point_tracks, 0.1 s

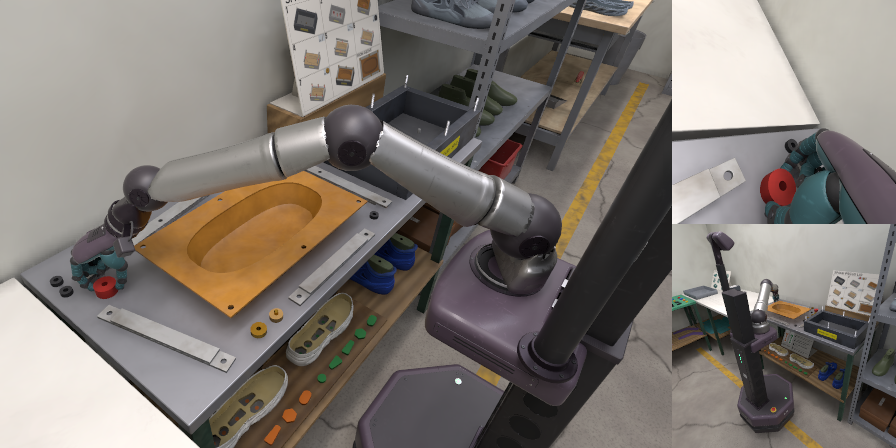R -436 114 865, -7 77 64, -99 5 -16, 20, tips 16 23 124, 15 72 125, 6 43 71, -10 40 63, -21 39 57. Base. Camera 1509, 7 -77 -64
0: (86.4, 236.0, 0.788)
1: (115.5, 282.8, 0.868)
2: (93.1, 284.3, 0.862)
3: (0.016, 0.023, 0.124)
4: (0.015, 0.072, 0.125)
5: (0.006, 0.043, 0.071)
6: (-0.010, 0.040, 0.063)
7: (-0.021, 0.039, 0.057)
base: (0.000, 0.000, 0.000)

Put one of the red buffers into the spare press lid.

0: (86.1, 221.5, 0.773)
1: (111.0, 270.8, 0.851)
2: (97.5, 271.7, 0.847)
3: (0.016, 0.036, 0.121)
4: (0.017, 0.058, 0.122)
5: (0.006, 0.043, 0.069)
6: (-0.010, 0.040, 0.060)
7: (-0.020, 0.040, 0.055)
